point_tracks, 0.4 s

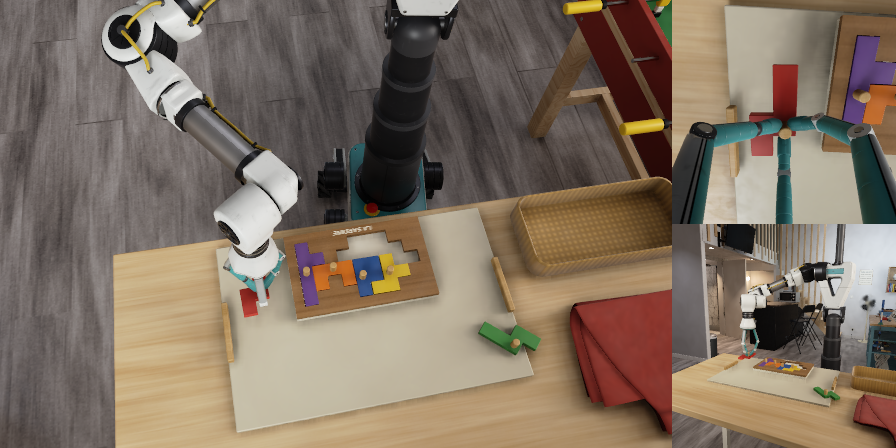R -146 125 1191, -3 46 89, 96 26 -10, 8, tips 0 -9 198, 10 5 199, -10 6 199. Base. Camera 1199, 3 -46 -89
0: (254.3, 262.5, 1.084)
1: (252.6, 285.8, 1.192)
2: (266.4, 289.7, 1.189)
3: (0.000, -0.009, 0.198)
4: (0.010, 0.005, 0.199)
5: (-0.010, 0.006, 0.199)
base: (0.000, 0.000, 0.000)

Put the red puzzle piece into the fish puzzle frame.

0: (310.8, 238.4, 1.099)
1: (302.3, 267.2, 1.203)
2: (319.3, 263.1, 1.208)
3: (0.000, 0.008, 0.191)
4: (-0.014, -0.008, 0.188)
5: (0.014, -0.008, 0.188)
